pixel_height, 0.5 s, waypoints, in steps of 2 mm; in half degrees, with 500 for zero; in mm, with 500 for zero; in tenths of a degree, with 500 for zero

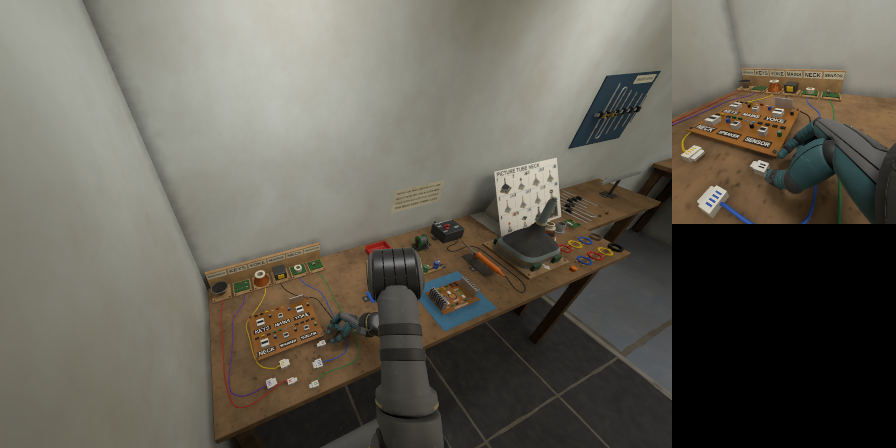R -14 752 452, -65 70 -30, -39 3 92, 11, tips 13 23 104, 13 55 105, 5 37 63. Base. Camera 1543, 0 59 81, 100 0 0

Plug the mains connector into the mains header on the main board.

R324339390500501501501t500500500i500500500m500500500 B500500500
